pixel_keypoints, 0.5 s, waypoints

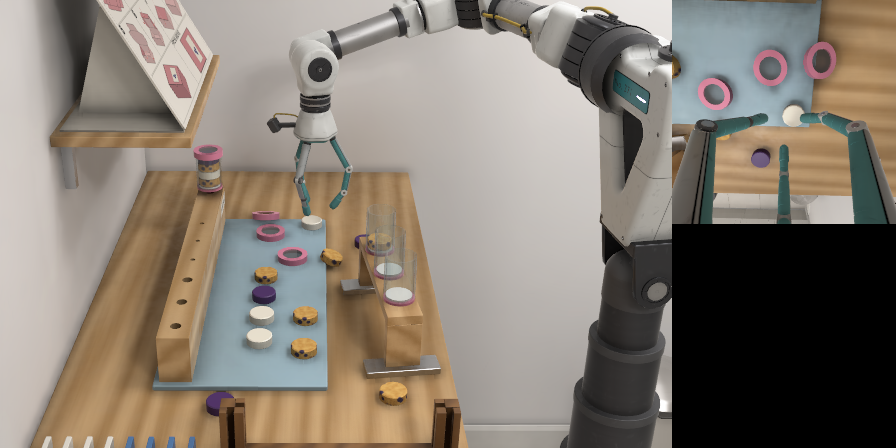R -41 -41 1923, 0 90 43, 46 -38 80, 56, tips 0 -34 199, 30 17 200, -29 17 199. Base. Camera 868, 1 -90 -43

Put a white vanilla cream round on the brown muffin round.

R476399514467490515484471512t500500500i500500500m500500500 B500500500
